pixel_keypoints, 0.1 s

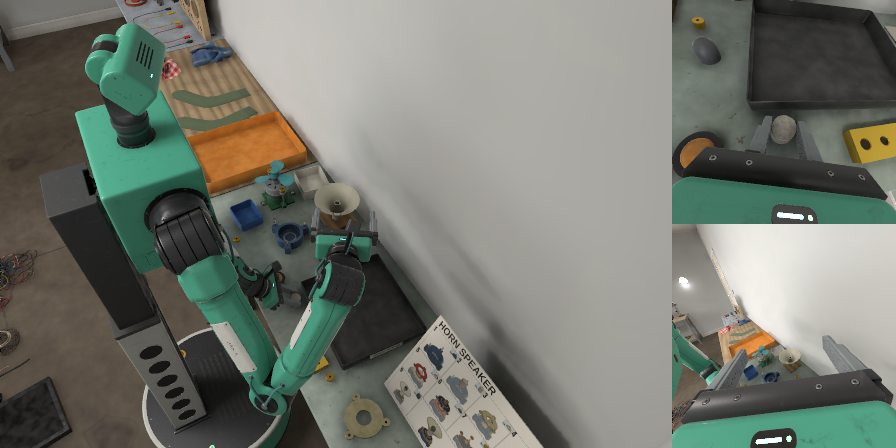R 20 -18 1094, 4 -63 77, 100 6 -1, 110. L -133 238 1595, 70 34 63, 23 73 -65, 35. Base. Camera 2183, 0 -67 -75

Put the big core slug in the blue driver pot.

R506541500479484500537489500 L428594497459616499457599495 B500500500
